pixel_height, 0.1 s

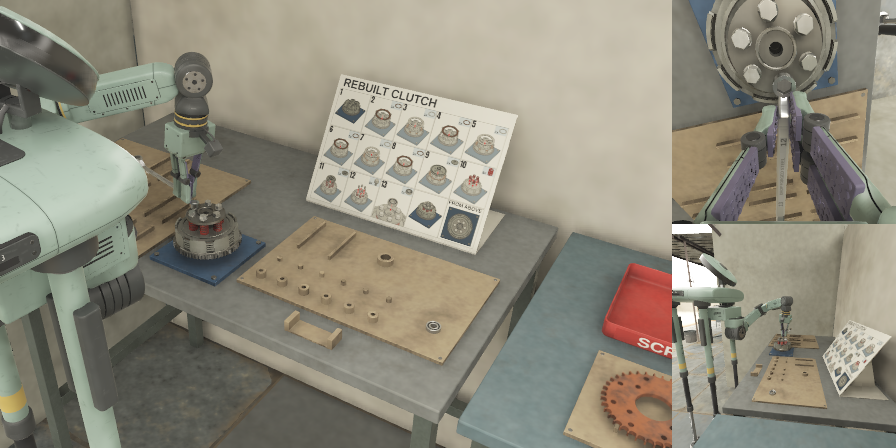R -281 732 1285, -13 99 -1, -67 -9 -74, 10. Base. Camera 856, 1 53 85, 100 -3 0

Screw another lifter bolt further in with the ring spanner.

R193188123500562498490 B500500500
